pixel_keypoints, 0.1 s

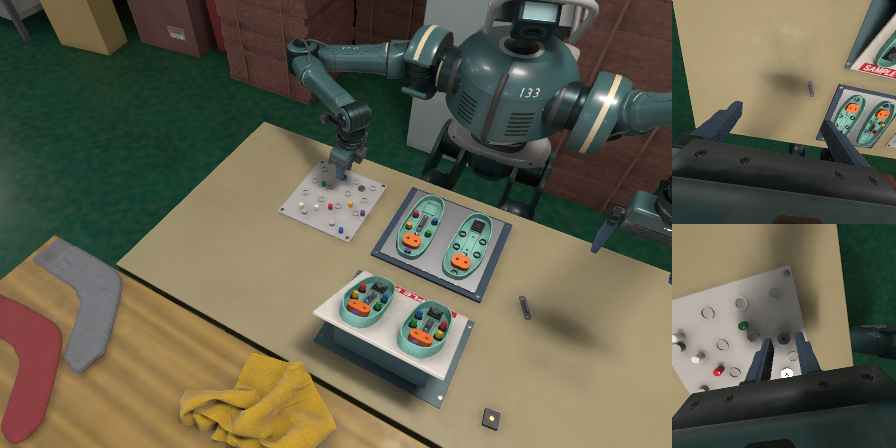R 21 -142 1226, -10 49 86, 53 -71 47, 30. L 493 59 756, 1 63 78, -86 -40 33, 110. Base. Camera 897, -1 -63 -77

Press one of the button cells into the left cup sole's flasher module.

R513382509502434508512415508 L838482500 B500500500
